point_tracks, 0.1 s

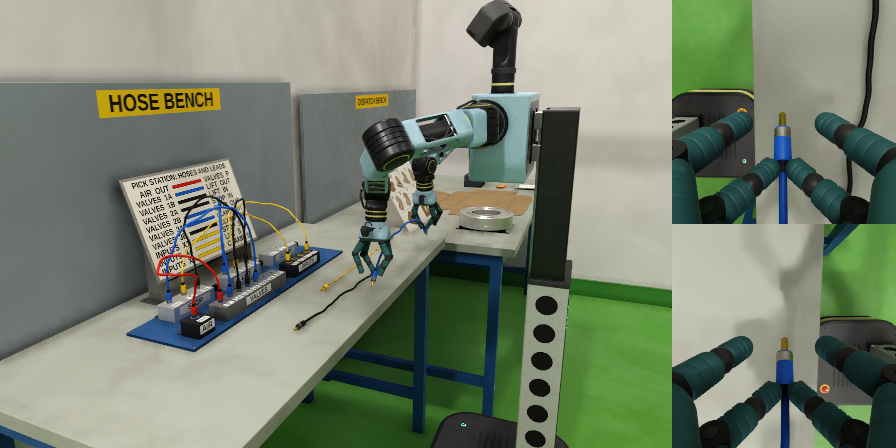R 327 -2 1915, 9 92 39, 91 9 -41, 40, tips 19 -28 131, 19 28 131, -19 10 132, -19 -9 132. L 103 124 1451, -4 99 11, -91 -8 42, 40, tips 19 28 131, 19 -28 131, -19 -10 131, -19 9 131. Base. Camera 574, -2 -97 -25
0: (423.8, 191.4, 1.868)
1: (416.6, 221.6, 1.927)
2: (432.7, 223.0, 1.902)
3: (0.019, -0.028, 0.131)
4: (0.019, 0.028, 0.131)
5: (-0.019, 0.010, 0.132)
6: (-0.019, -0.009, 0.132)
10: (374.5, 224.7, 1.438)
11: (362.3, 266.5, 1.464)
12: (382.6, 269.1, 1.439)
13: (0.019, 0.028, 0.131)
14: (0.019, -0.028, 0.131)
15: (-0.019, -0.010, 0.131)
16: (-0.019, 0.009, 0.131)
base: (0.000, 0.000, 0.000)

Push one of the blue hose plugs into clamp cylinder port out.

0: (424.7, 188.1, 1.876)
1: (415.4, 220.2, 1.914)
2: (431.6, 221.6, 1.889)
5: (-0.019, -0.007, 0.125)
6: (-0.019, 0.008, 0.124)
10: (372.6, 221.9, 1.425)
11: (363.7, 261.7, 1.474)
12: (384.0, 264.3, 1.448)
15: (-0.019, 0.007, 0.122)
16: (-0.019, -0.007, 0.123)
